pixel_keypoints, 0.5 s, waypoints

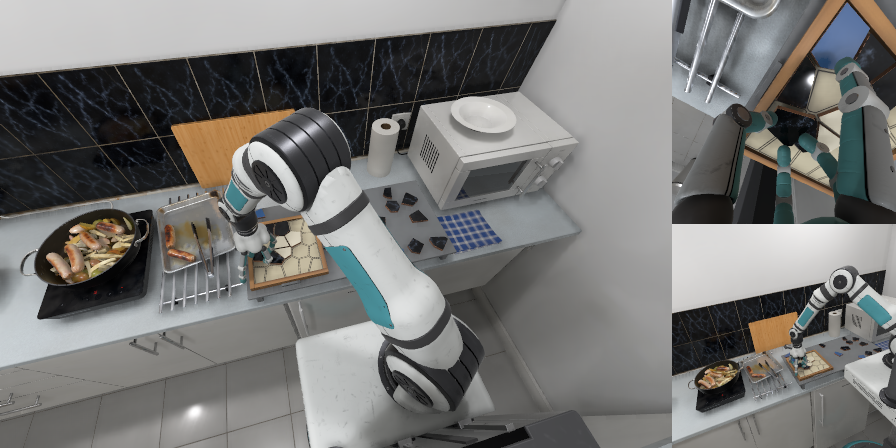R -247 100 894, 0 59 81, 100 6 -4, 38, tips 0 -26 146, 89 -29 145, 16 23 147, -16 22 146, -90 -29 145. Base. Camera 898, 0 -59 -81

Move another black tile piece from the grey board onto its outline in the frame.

R413517502415546502428548502t500508497i500500500m496494497r504495498l500500500 B500500500
